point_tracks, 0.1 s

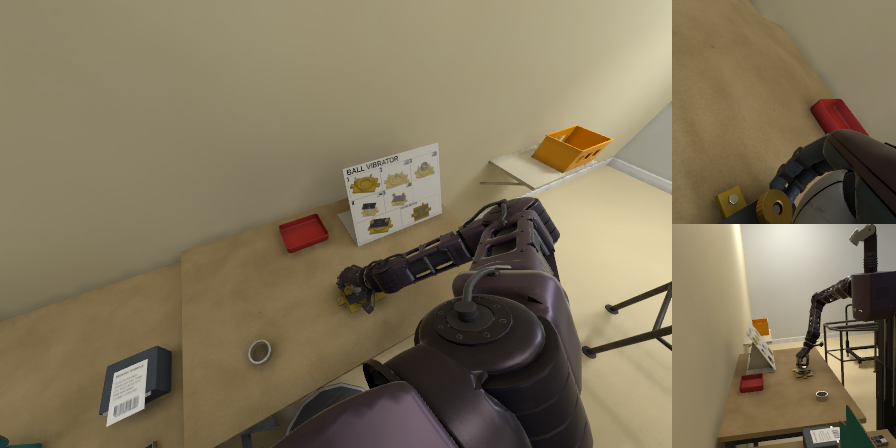R 39 203 690, 0 66 75, -81 -45 39, 24, tips 13 21 105, 20 57 105, 5 57 105, -9 34 55, -18 33 51. Base. Head -34 49. Camera 716, 0 -66 -75
0: (349.7, 269.4, 0.600)
1: (353.7, 293.0, 0.682)
2: (341.9, 285.0, 0.699)
3: (0.013, 0.021, 0.105)
4: (0.020, 0.057, 0.105)
5: (0.005, 0.057, 0.105)
6: (-0.009, 0.034, 0.055)
7: (-0.018, 0.033, 0.051)
base: (0.000, 0.000, 0.000)
head: (-0.600, 0.849)

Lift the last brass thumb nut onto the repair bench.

0: (349.6, 269.3, 0.600)
1: (353.6, 292.9, 0.682)
2: (341.8, 285.0, 0.699)
3: (0.013, 0.019, 0.104)
4: (0.020, 0.054, 0.105)
5: (0.006, 0.057, 0.105)
6: (-0.009, 0.035, 0.055)
7: (-0.018, 0.033, 0.050)
head: (-0.597, 0.848)
